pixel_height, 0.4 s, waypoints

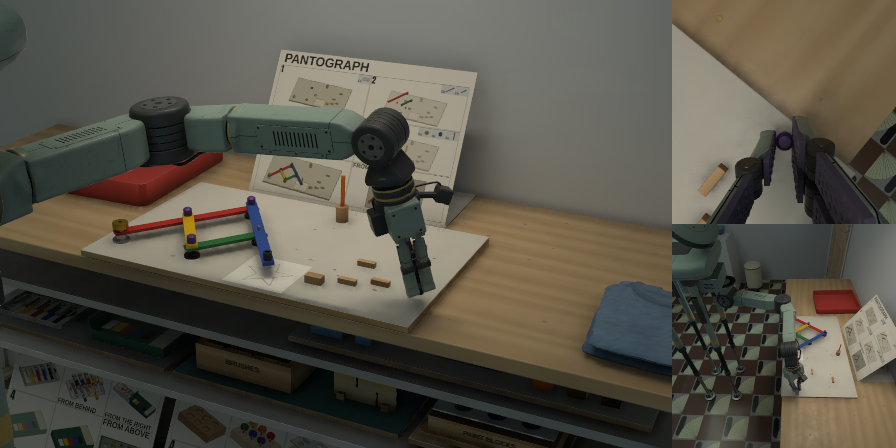R 129 700 1436, 25 97 6, 22 0 -98, 14. Base. Camera 753, 0 39 92, 100 0 0

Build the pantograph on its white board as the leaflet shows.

R384240100504499493493
